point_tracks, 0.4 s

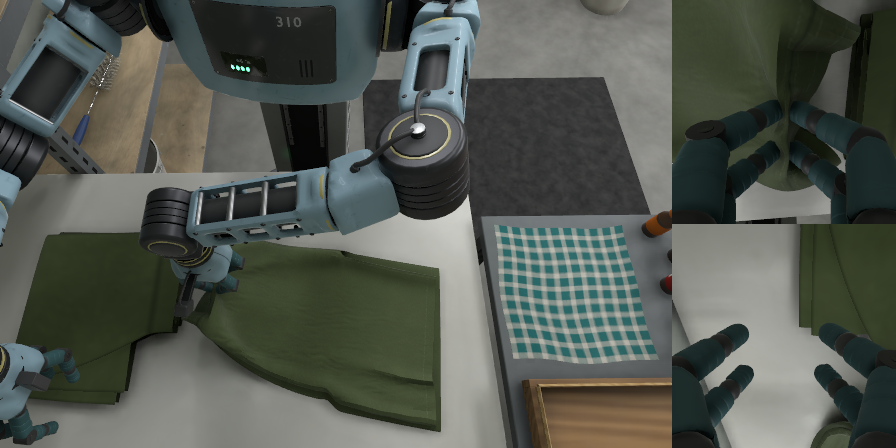R -399 243 593, -1 57 82, 8 -82 57, 50, tips 18 -33 131, 19 33 131, -19 33 131, -19 -33 131. L -198 90 720, 0 41 91, -99 -12 6, 0, tips 18 10 129, 19 -7 130, -19 -9 130, -19 9 130. Base. Camera 790, 0 -41 -91
0: (-9.7, 374.1, 0.495)
1: (34.6, 426.1, 0.573)
2: (58.3, 372.6, 0.613)
3: (0.018, -0.033, 0.131)
4: (0.019, 0.033, 0.131)
5: (-0.019, 0.033, 0.131)
6: (-0.019, -0.033, 0.131)
10: (195.8, 251.3, 0.610)
11: (211.3, 275.9, 0.720)
12: (223.1, 277.4, 0.719)
13: (0.018, 0.010, 0.129)
14: (0.019, -0.007, 0.130)
15: (-0.019, -0.009, 0.130)
16: (-0.019, 0.009, 0.130)
base: (0.000, 0.000, 0.000)

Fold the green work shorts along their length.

0: (-9.7, 374.0, 0.495)
1: (34.5, 426.0, 0.574)
2: (58.2, 372.6, 0.614)
4: (0.019, 0.032, 0.130)
6: (-0.019, -0.034, 0.131)
10: (191.7, 250.0, 0.605)
11: (208.1, 275.0, 0.715)
12: (219.8, 276.4, 0.714)
13: (0.018, -0.014, 0.115)
14: (0.019, 0.030, 0.101)
15: (-0.019, 0.028, 0.101)
16: (-0.019, -0.029, 0.100)
